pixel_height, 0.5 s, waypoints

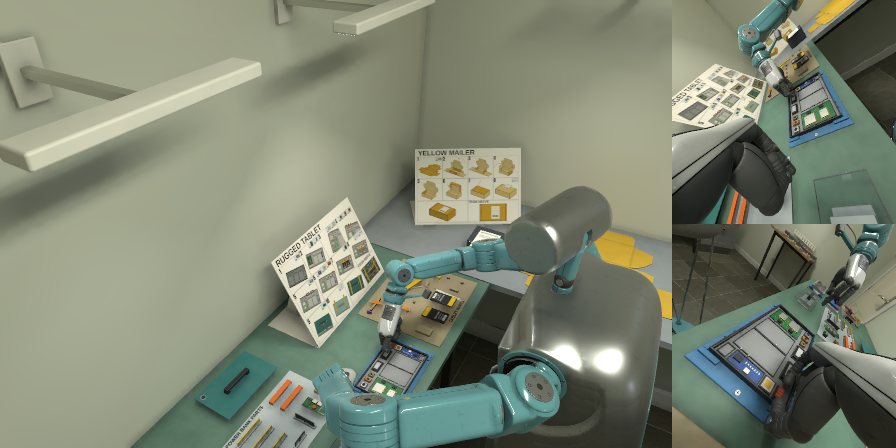R 142 1135 1080, 10 99 5, -52 10 -85, 12, tips 18 27 107, 18 63 108, 7 45 62. L 5 1074 830, 0 100 1, -13 1 -99, 0, tips 21 -44 80, 17 -47 124, 6 -43 74. Base. Camera 1145, -1 55 84, 100 2 0

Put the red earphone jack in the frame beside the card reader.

R391342018500500500503t500498500i500503500m500499506 L345402072t500500500i500500500m500500500 B500500500
